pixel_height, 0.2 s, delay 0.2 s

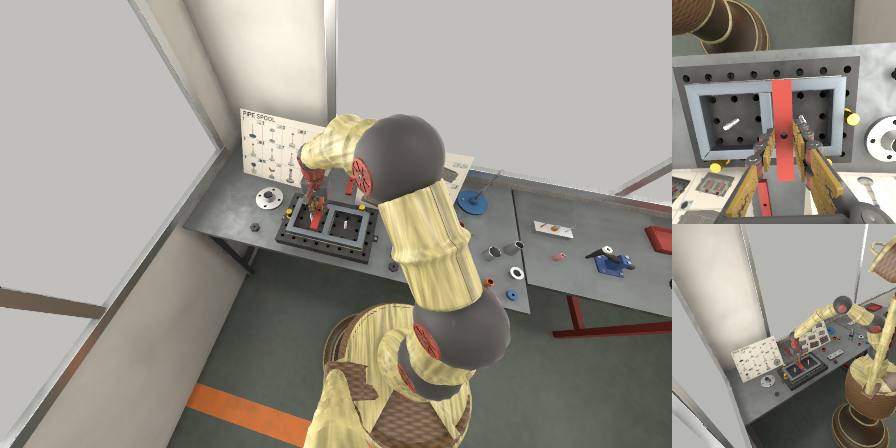R -64 750 488, 2 100 0, -97 2 26, 27. Base. Camera 890, 0 87 49, 100 0 0

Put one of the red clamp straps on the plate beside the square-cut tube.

R309208127500499502488 B500500500
